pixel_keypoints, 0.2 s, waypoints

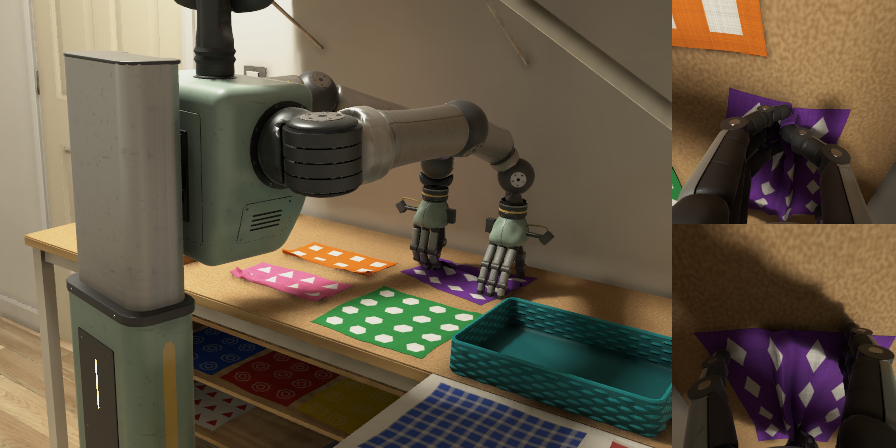R 373 123 1667, -2 96 28, -61 20 -76, 126, tips 0 -74 145, 23 74 147, 0 75 147, -23 74 146. L 220 85 1767, -3 96 28, 61 -20 76, 0, tips 0 7 144, 23 -2 144, 0 -11 148, -23 -2 144. Base. Camera 1373, 3 -96 -28

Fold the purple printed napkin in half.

R673506500682572501653598501t500499500i500501500m500498501r500500500 L596480500594552499592555502t500490496i500501499m500511496r500502499 B500500500
